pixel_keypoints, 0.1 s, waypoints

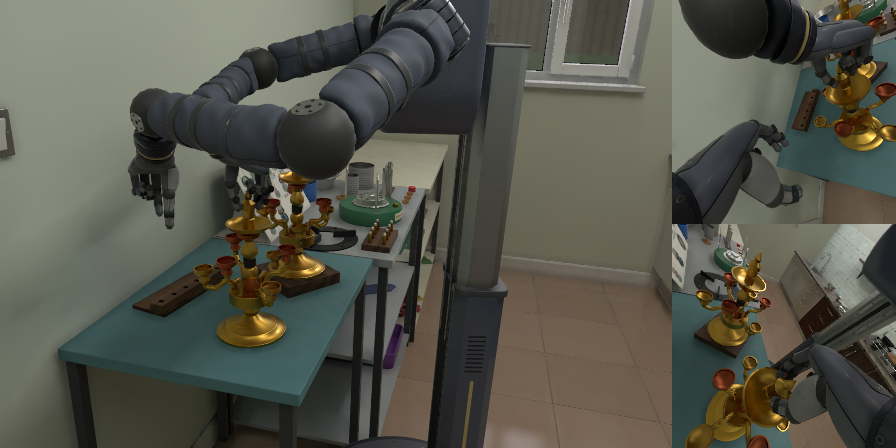R -185 -43 1178, -3 93 36, 84 -17 51, 26, tips 15 26 125, 24 67 126, 6 67 126, -10 40 66, -22 39 59. L -303 -17 1006, -2 94 33, 39 31 -87, 58, tips 15 -10 125, 23 -83 126, 6 -83 125, -10 -40 66, -22 -39 59. Base. Camera 656, 3 -94 -33

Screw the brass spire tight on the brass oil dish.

R411385500406471503417467498t501520494i499490496m500491496r500501498l501501497 L326385501334495499328475503i501500500m500500500r500499499l500500500 B500500500
